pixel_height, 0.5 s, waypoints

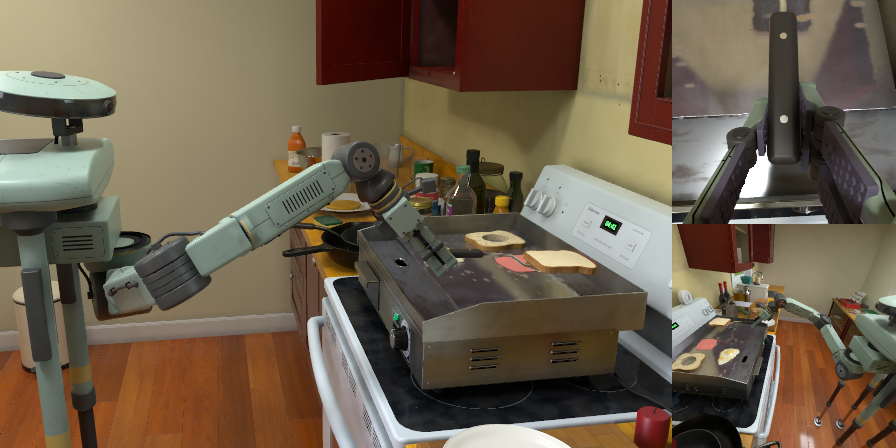R 192 415 1227, 65 76 8, 12 0 -99, 19. Base. Camera 627, 0 27 96, 100 0 0

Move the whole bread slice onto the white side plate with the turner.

R390273227500543502481 B500500500
